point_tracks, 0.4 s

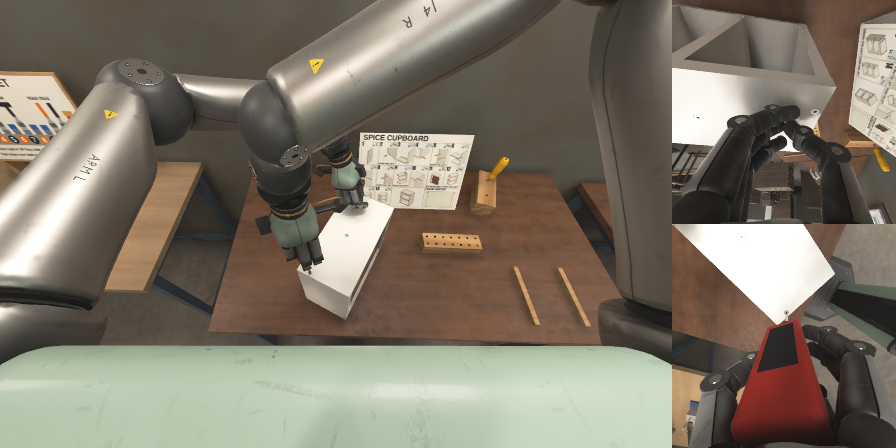R -76 50 505, -3 54 84, 39 78 -49, 37, tips 0 -22 143, 23 27 146, 0 33 147, -23 -15 136. L 66 -66 718, 34 63 69, 43 -76 48, 0, tips 0 8 144, 23 7 139, 0 -6 147, -23 -2 145. Base. Head 0 57. Camera 848, 0 -54 -84
0: (291.1, 214.2, 0.404)
1: (294.0, 236.2, 0.518)
2: (302.7, 259.0, 0.491)
3: (0.000, -0.022, 0.143)
4: (0.023, 0.027, 0.146)
5: (0.000, 0.033, 0.147)
6: (-0.023, -0.015, 0.136)
10: (344.4, 168.5, 0.635)
11: (358.7, 198.2, 0.723)
12: (356.1, 203.1, 0.713)
13: (0.000, 0.008, 0.144)
14: (0.023, 0.007, 0.139)
15: (0.000, -0.006, 0.147)
16: (-0.023, -0.002, 0.145)
base: (0.000, 0.000, 0.000)
head: (0.001, 1.000)

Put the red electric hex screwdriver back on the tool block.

0: (288.3, 202.0, 0.376)
1: (293.9, 231.0, 0.487)
2: (300.3, 248.5, 0.467)
3: (0.000, 0.014, 0.124)
4: (0.023, 0.002, 0.138)
5: (0.000, 0.003, 0.139)
6: (-0.023, -0.014, 0.137)
10: (343.6, 170.4, 0.642)
11: (357.8, 199.9, 0.729)
12: (355.2, 204.7, 0.720)
13: (0.000, 0.007, 0.143)
14: (0.023, -0.002, 0.146)
15: (0.000, -0.002, 0.145)
16: (-0.023, -0.002, 0.146)
